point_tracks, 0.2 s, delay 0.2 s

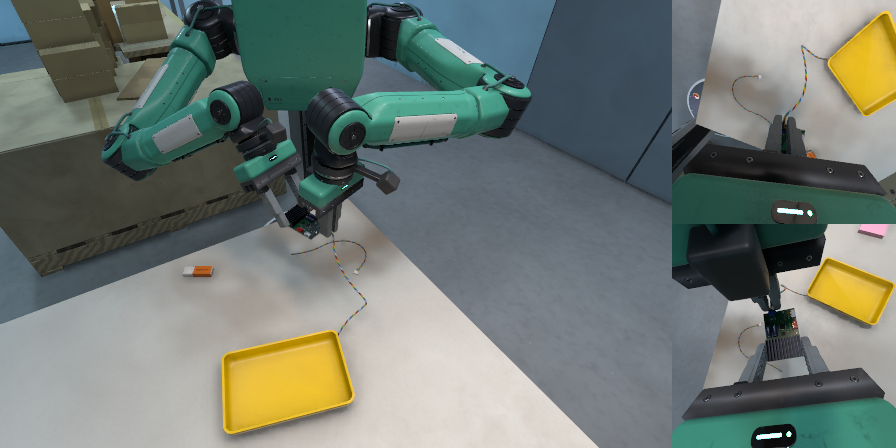R -78 -22 684, 43 85 31, -62 53 -59, 50. L -13 5 657, -7 70 71, -64 51 -57, 7. Camera 617, 0 -74 -67
0: (261.1, 152.7, 0.647)
1: (305.3, 202.1, 0.705)
2: (279.7, 221.2, 0.664)
10: (332.5, 171.9, 0.572)
11: (322.9, 230.0, 0.649)
12: (332.9, 222.1, 0.665)

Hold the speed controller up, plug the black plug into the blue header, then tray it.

0: (261.7, 153.0, 0.647)
1: (304.5, 203.6, 0.701)
2: (282.6, 220.0, 0.666)
10: (334.4, 172.5, 0.571)
11: (326.8, 229.9, 0.649)
12: (334.1, 224.1, 0.661)
